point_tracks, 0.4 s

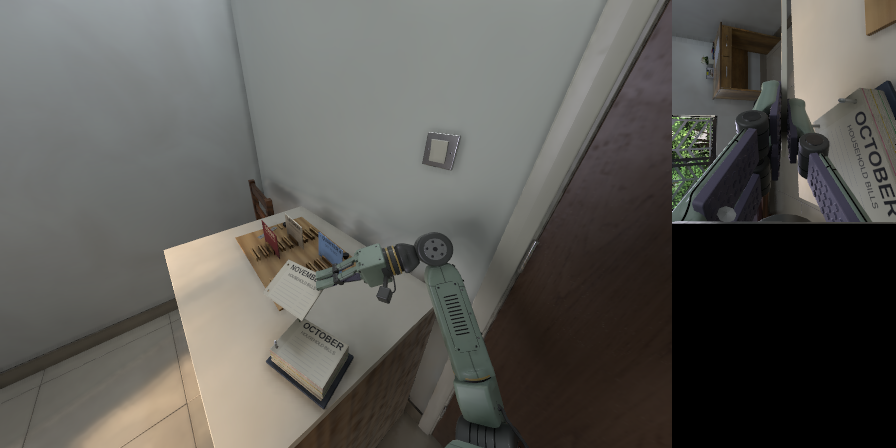R -27 131 515, -93 32 19, 36 65 67, 3. Base. Camera 552, 0 -86 -50
0: (373.4, 265.1, 0.492)
1: (321.3, 277.6, 0.508)
2: (325.3, 282.4, 0.523)
base: (0.000, 0.000, 0.000)

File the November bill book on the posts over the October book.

0: (391.0, 304.8, 0.488)
1: (336.3, 313.1, 0.482)
2: (337.7, 318.7, 0.492)
